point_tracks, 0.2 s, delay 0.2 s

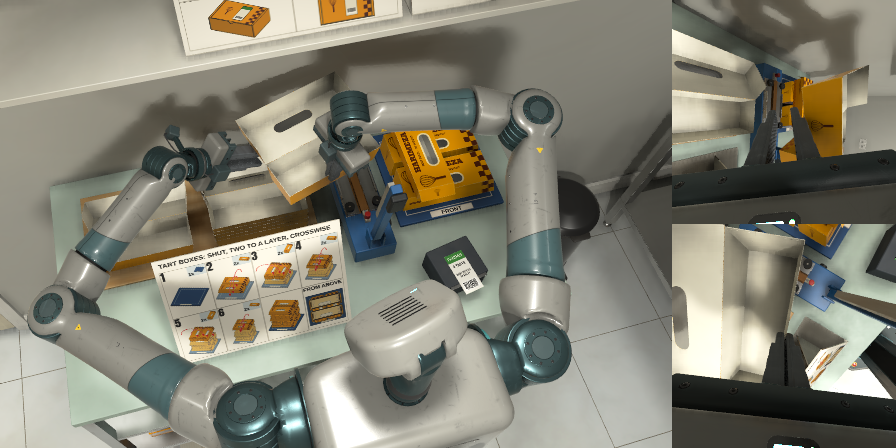R -7 -112 1470, -13 35 93, 58 79 -22, 1. L -177 -153 1520, 62 -16 77, 50 -68 -54, 21. Base. Camera 1578, 3 -48 -88
0: (339.1, 147.2, 1.359)
1: (328.9, 168.5, 1.472)
2: (334.5, 176.0, 1.467)
10: (217.3, 160.2, 1.428)
11: (261.2, 148.8, 1.509)
12: (253.3, 162.2, 1.531)
base: (0.000, 0.000, 0.000)

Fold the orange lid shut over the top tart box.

0: (338.2, 148.6, 1.357)
1: (327.9, 170.3, 1.470)
2: (333.3, 177.2, 1.466)
10: (223.8, 148.1, 1.331)
11: (270.3, 136.5, 1.412)
12: (261.6, 151.2, 1.435)
